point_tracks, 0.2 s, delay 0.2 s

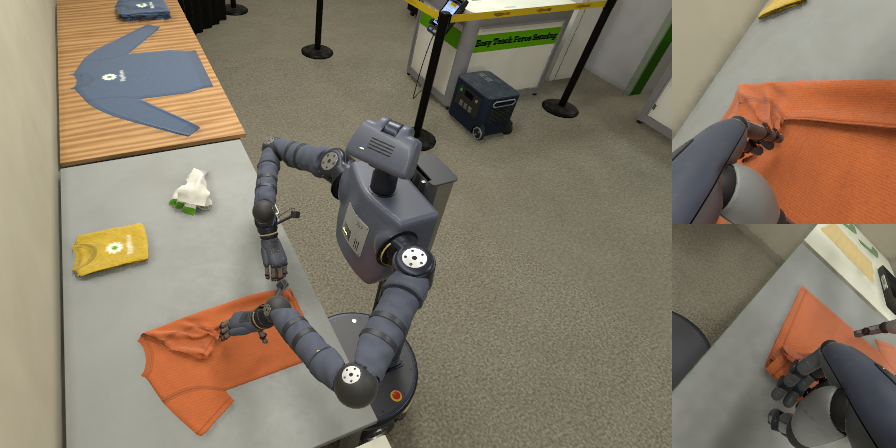R -191 165 1512, -8 71 70, 40 66 -63, 8, tips 15 36 124, 21 58 126, 4 59 125, -12 59 122, -28 61 109. L -267 328 1328, -9 71 70, 97 22 -11, 96, tips 15 12 123, 21 -106 124, 4 -106 125, -13 -107 122, -28 -104 102. Base. Camera 2026, 8 -72 -69
0: (278.1, 247.8, 1.429)
1: (277.1, 268.9, 1.521)
2: (279.7, 274.9, 1.504)
3: (0.015, 0.036, 0.124)
4: (0.021, 0.058, 0.126)
5: (0.004, 0.059, 0.125)
6: (-0.012, 0.059, 0.122)
7: (-0.028, 0.061, 0.109)
10: (242.4, 310.8, 1.244)
11: (263.5, 338.9, 1.322)
12: (226.3, 329.3, 1.334)
13: (0.015, 0.012, 0.123)
14: (0.021, -0.106, 0.124)
15: (0.004, -0.106, 0.125)
16: (-0.013, -0.107, 0.122)
17: (-0.028, -0.104, 0.102)
base: (0.000, 0.000, 0.000)

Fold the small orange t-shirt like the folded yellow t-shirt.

0: (278.1, 248.1, 1.428)
1: (277.1, 269.1, 1.521)
2: (279.8, 275.2, 1.503)
3: (0.015, 0.035, 0.124)
4: (0.021, 0.059, 0.125)
5: (0.004, 0.058, 0.124)
10: (243.5, 307.1, 1.230)
11: (264.9, 335.7, 1.307)
12: (227.2, 326.0, 1.320)
17: (-0.028, -0.104, 0.103)
